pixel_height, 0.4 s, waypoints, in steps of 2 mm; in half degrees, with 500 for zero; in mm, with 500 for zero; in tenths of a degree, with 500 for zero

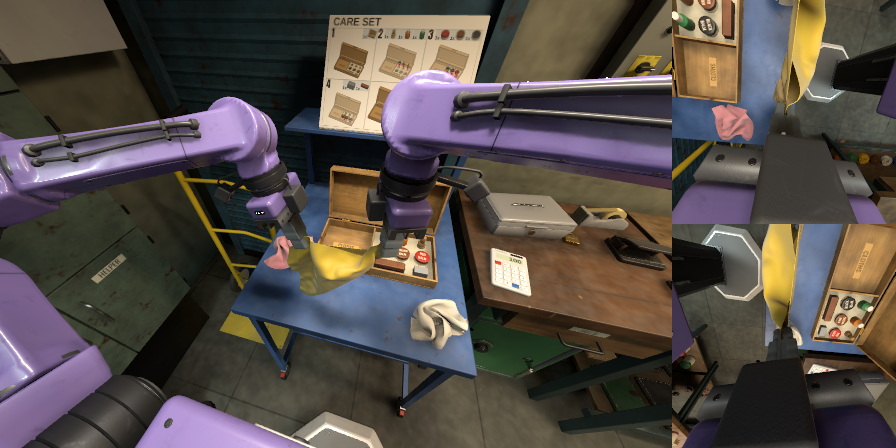R 90 295 248, 0 100 0, -5 0 100, 2. L -68 323 290, 30 95 -10, -30 0 -95, 2. Base. Camera 1412, 0 69 72, 100 0 0

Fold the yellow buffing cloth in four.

R388267551490523501498 L283248546497498523498 B500500500
